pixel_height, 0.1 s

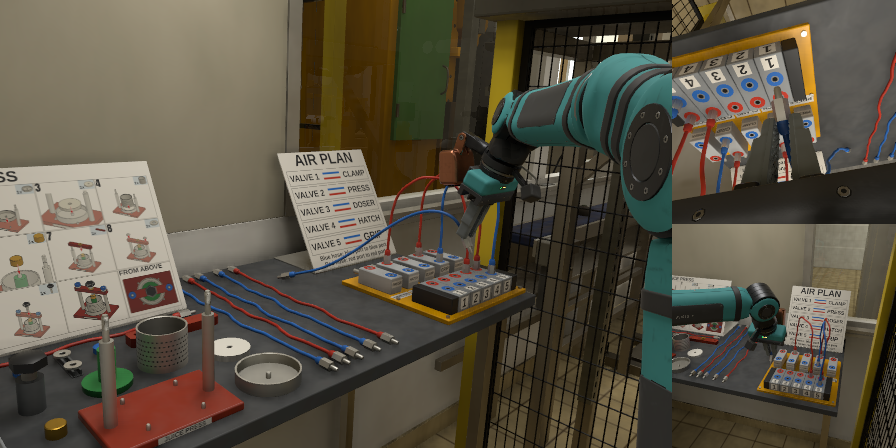R 254 231 998, -27 92 28, -72 0 -69, 11. Base. Camera 402, 1 22 97, 100 -4 0

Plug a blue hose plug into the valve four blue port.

R477231162516500515489 B500500500
